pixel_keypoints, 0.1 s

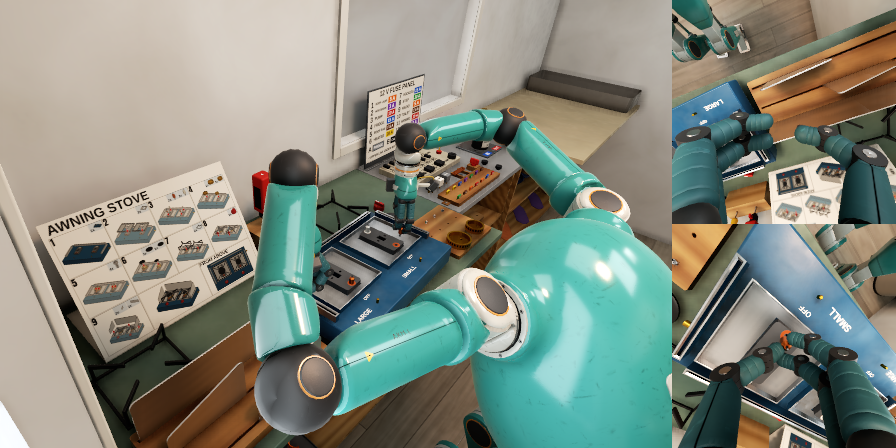R 165 6 1131, -4 88 48, 12 48 -87, 0, tips 0 -8 144, 12 11 147, -12 -2 142. L -72 122 767, -5 83 55, -90 20 -38, 20, tips 0 19 129, 12 -18 131, -12 -18 131. Base. Camera 752, 5 -83 -55

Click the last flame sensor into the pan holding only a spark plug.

R564447499557507499559513498t500517492i500477489m500494497 L458519500446607499470596501t500500500i500500500m500500500
